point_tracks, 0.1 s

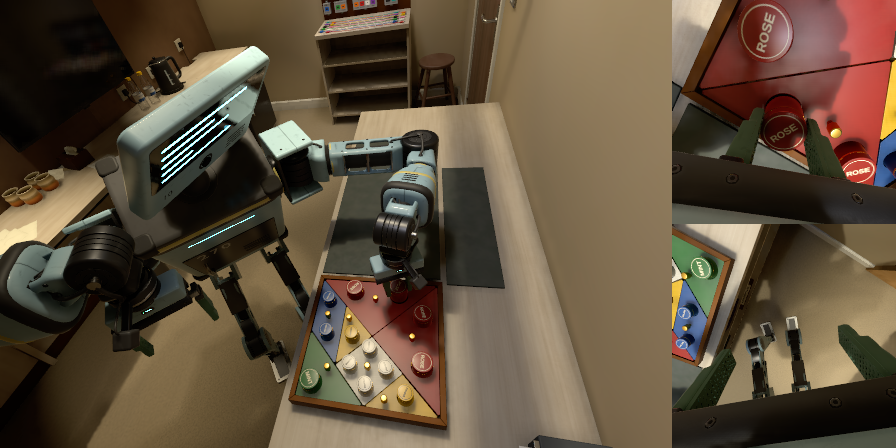R -278 191 583, 17 69 70, -86 45 -23, 110. L 153 158 801, 18 69 70, -96 27 -2, 42. Base. Camera 767, -17 -69 -70
0: (140.2, 293.6, 0.498)
1: (214.4, 310.7, 0.598)
2: (143.9, 349.0, 0.568)
10: (395.1, 257.2, 0.716)
11: (385.2, 290.7, 0.800)
12: (409.4, 283.8, 0.801)
base: (0.000, 0.000, 0.000)

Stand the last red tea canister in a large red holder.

10: (395.2, 258.8, 0.720)
11: (387.0, 291.4, 0.804)
12: (407.7, 285.5, 0.805)
